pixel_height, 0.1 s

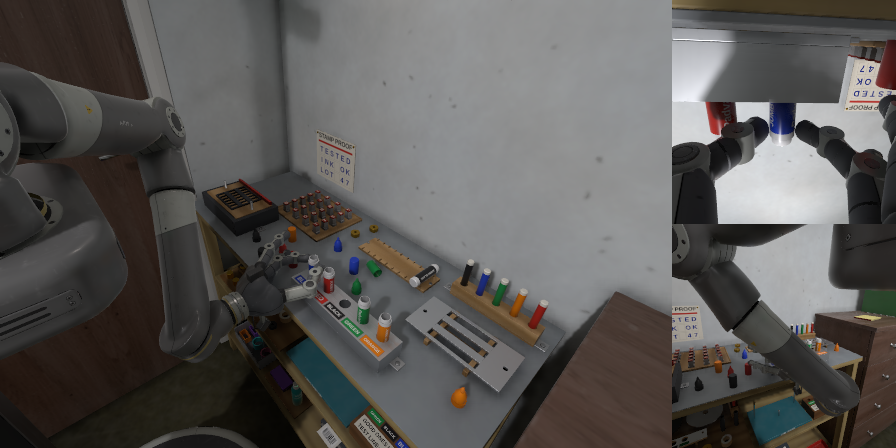R -54 500 579, 72 0 70, -70 -1 72, 25, tips 0 -27 175, 30 96 176, 0 21 178, -30 94 177. Base. Camera 584, 1 55 83, 100 -2 0

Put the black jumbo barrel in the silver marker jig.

R308263085500500500506t500499500i500511494m500504500r500512494 B500500500
